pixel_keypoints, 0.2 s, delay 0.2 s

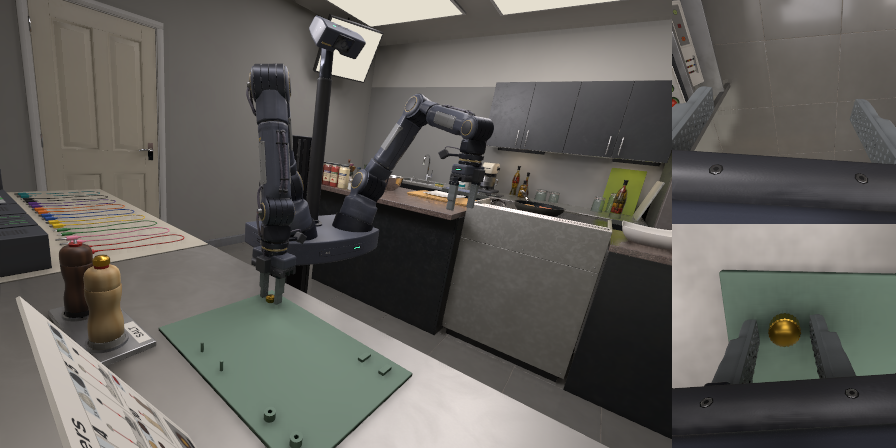R -168 185 855, -11 96 24, 81 23 -54, 40. L 380 -58 1008, -11 96 25, 75 -8 66, 110. Base. Camera 1291, 11 -96 -25

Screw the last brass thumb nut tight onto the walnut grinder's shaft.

R438540498430601492440609507 L631411500 B500500500
